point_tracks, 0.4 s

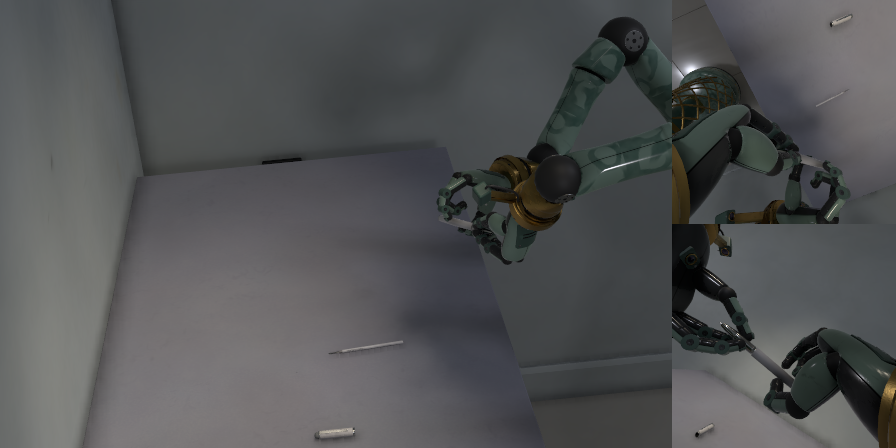R 160 4 1551, -50 83 -22, -69 -54 -48, 9, tips 15 24 91, 15 54 92, 5 36 62. L 195 9 1500, -45 -18 88, -23 -92 -31, 0, tips 15 -32 104, 18 -42 105, 3 -44 106. Camera 1022, -8 -86 -50
0: (491.4, 154.8, 1.578)
1: (457.0, 231.5, 1.558)
2: (443.9, 220.3, 1.544)
3: (0.015, 0.024, 0.091)
4: (0.015, 0.054, 0.092)
5: (0.005, 0.036, 0.062)
10: (534.6, 247.7, 1.395)
11: (479.1, 222.8, 1.497)
12: (482.0, 236.5, 1.503)
13: (0.015, -0.032, 0.104)
14: (0.018, -0.042, 0.105)
15: (0.003, -0.044, 0.106)

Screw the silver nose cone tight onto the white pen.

0: (490.0, 155.4, 1.578)
1: (455.5, 231.9, 1.557)
2: (443.2, 221.3, 1.544)
3: (0.015, 0.026, 0.091)
4: (0.015, 0.052, 0.092)
10: (534.7, 247.7, 1.395)
11: (479.2, 222.8, 1.497)
12: (482.0, 236.6, 1.503)
13: (0.014, -0.038, 0.102)
14: (0.017, -0.038, 0.103)
15: (0.003, -0.040, 0.104)
